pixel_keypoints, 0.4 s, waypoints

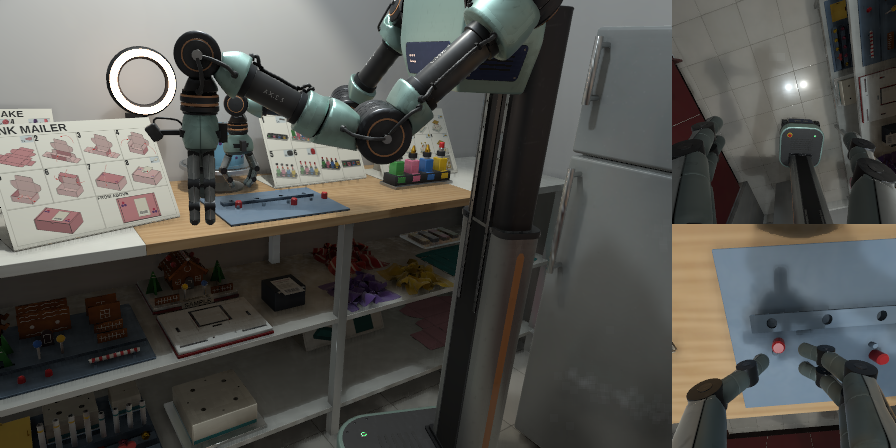R -291 -126 1504, -3 94 33, 85 -16 51, 31, tips 0 -25 145, 12 23 146, -12 24 147. L -224 -37 836, -6 95 32, -24 -32 92, 126, tips 0 75 145, 12 -74 147, -12 -74 147. Base. Camera 466, 6 -95 -32

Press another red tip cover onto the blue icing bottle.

R401392498393452500413450498t500500500i500500500m500500500 L365359500 B500500500
